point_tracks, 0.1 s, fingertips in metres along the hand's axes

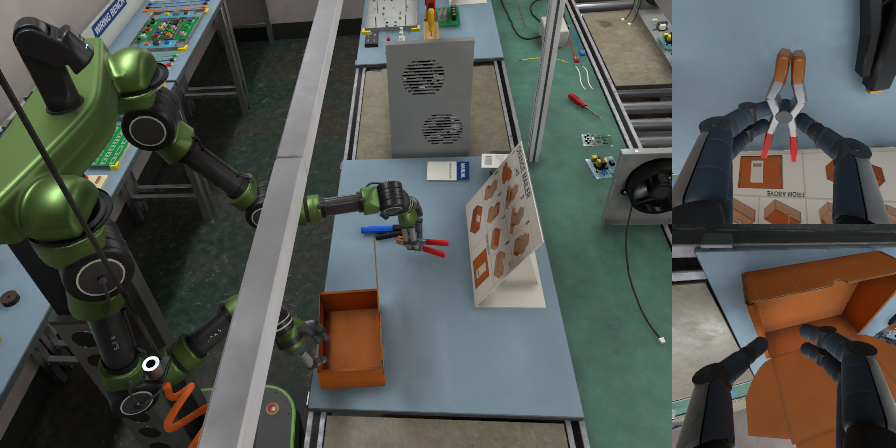R -37 306 1432, 56 41 72, -8 -84 54, 35, tips 0 -26 146, 12 25 147, -12 26 147. L 248 53 1762, 33 77 55, 35 -64 68, 24, tips 0 20 144, 12 -18 146, -12 -23 146. Base. Camera 1342, -11 -72 -69
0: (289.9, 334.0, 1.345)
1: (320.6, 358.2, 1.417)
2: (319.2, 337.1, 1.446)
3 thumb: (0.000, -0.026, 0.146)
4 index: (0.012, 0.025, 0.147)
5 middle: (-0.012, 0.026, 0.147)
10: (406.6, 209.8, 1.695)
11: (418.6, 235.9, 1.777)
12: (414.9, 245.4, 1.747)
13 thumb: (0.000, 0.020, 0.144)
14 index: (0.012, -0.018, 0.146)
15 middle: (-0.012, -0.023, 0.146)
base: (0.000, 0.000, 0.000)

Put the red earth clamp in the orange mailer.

0: (289.7, 334.0, 1.345)
1: (320.5, 358.3, 1.417)
2: (319.1, 337.1, 1.446)
4 index: (0.012, 0.025, 0.146)
10: (385.9, 205.5, 1.688)
11: (397.4, 236.3, 1.756)
12: (392.7, 241.8, 1.739)
13 thumb: (0.000, -0.004, 0.134)
14 index: (0.012, 0.003, 0.138)
15 middle: (-0.012, -0.002, 0.139)
